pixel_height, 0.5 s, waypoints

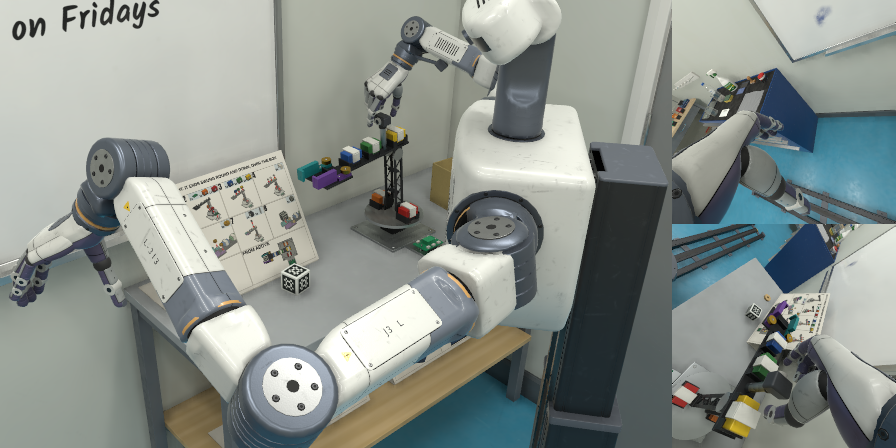R 124 683 1795, -8 97 24, -76 10 -65, 42, tips 15 7 124, 15 86 126, 6 44 74, -10 41 65, -22 40 59. L -332 557 814, 0 100 0, 98 0 -19, 96, tips 15 12 123, 21 -106 124, 4 -106 125, -13 -107 122, -28 -104 102. Base. Camera 1039, 1 48 87, 100 -1 0

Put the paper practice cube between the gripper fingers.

R367112386495524498501t500499500m500500500r500499501l501499501 L075292482 B500500500
